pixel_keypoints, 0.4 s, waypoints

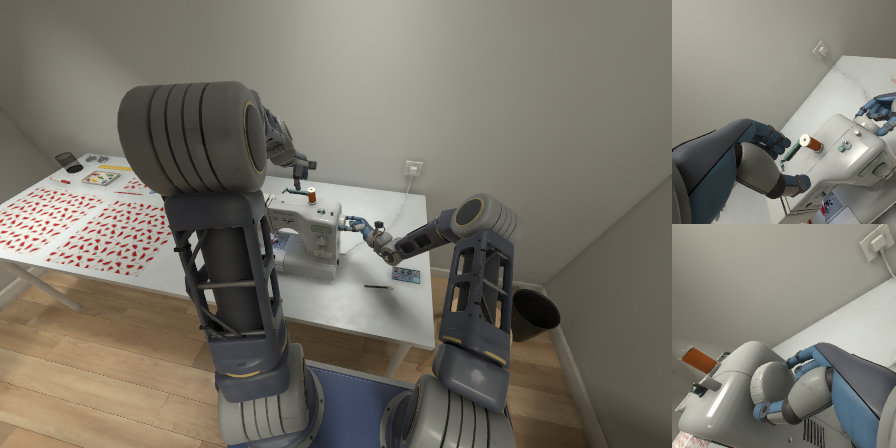R 28 -5 904, -98 -14 14, 20 -51 84, 35, tips 14 6 105, 13 71 106, 5 37 53, -9 36 47. L -104 -128 746, 0 69 72, -21 71 -68, 42, tips 13 -12 105, 17 -66 106, 3 -67 105, -11 -67 102. Camera 881, 0 -69 -72

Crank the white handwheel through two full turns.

R540504501505505524507488479t500524497i502480498m500500500r500500500 L460379500460445496467425504t500500500i500500500m500500500r500501500
